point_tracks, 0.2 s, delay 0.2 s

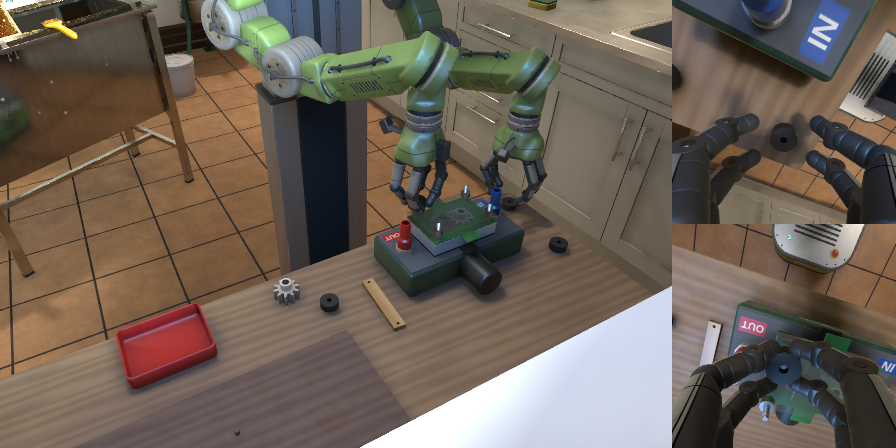R 147 -44 949, 3 79 61, 70 -45 56, 7, tips 19 -10 145, 18 13 145, -18 12 145, -18 -14 145. L 362 -70 1094, 3 79 61, -77 -37 51, 44, tips 18 30 147, 18 -30 147, -18 -30 147, -18 30 147. Base. Camera 1548, -3 -79 -61
0: (420.9, 139.9, 0.876)
1: (411.6, 201.9, 0.941)
2: (420.7, 195.5, 0.956)
3: (0.019, -0.010, 0.145)
4: (0.018, 0.013, 0.145)
5: (-0.018, 0.012, 0.145)
6: (-0.018, -0.014, 0.145)
10: (518.5, 138.4, 1.020)
11: (493.8, 184.3, 1.110)
12: (522.9, 194.5, 1.077)
13: (0.018, 0.030, 0.147)
14: (0.018, -0.030, 0.147)
15: (-0.018, -0.030, 0.147)
16: (-0.018, 0.030, 0.147)
base: (0.000, 0.000, 0.000)

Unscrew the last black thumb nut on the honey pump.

0: (421.1, 139.2, 0.875)
1: (417.9, 201.2, 0.940)
2: (415.4, 195.0, 0.956)
3: (0.018, -0.006, 0.144)
4: (0.018, 0.003, 0.141)
5: (-0.018, 0.003, 0.141)
6: (-0.018, -0.003, 0.141)
10: (519.0, 138.2, 1.020)
11: (494.2, 184.1, 1.110)
12: (523.3, 194.4, 1.077)
